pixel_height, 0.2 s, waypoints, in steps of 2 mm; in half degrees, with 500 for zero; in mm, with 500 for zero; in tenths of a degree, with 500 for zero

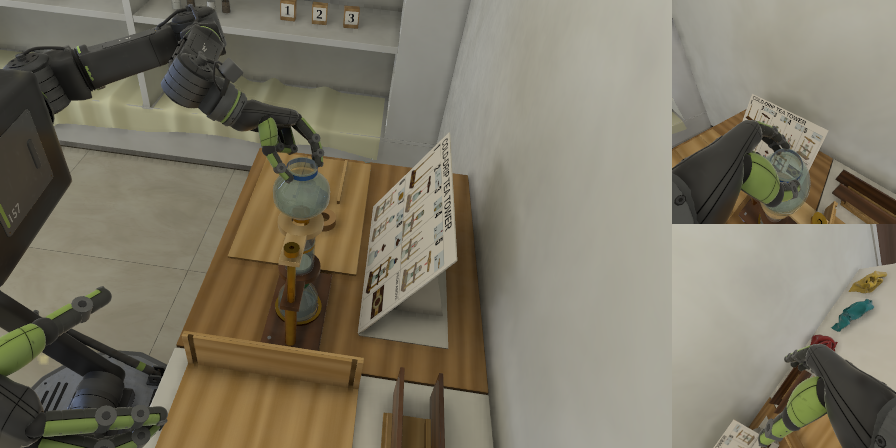R -154 393 246, 73 29 63, 54 33 -78, 96, tips 15 -12 123, 21 106 124, 4 106 125, -13 107 122, -28 104 102. L -23 525 703, 48 73 -49, -72 2 -69, 46, tips 16 -17 124, 24 -77 125, 6 -79 125, -10 -43 56, -22 -42 51. Base. Camera 1699, 5 68 73, 100 -7 0

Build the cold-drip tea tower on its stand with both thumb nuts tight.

R122356653500500500500i500500500r500500500 L300168585501500501485t500480496i499511498m500509498r500500500l501500500 B500500500
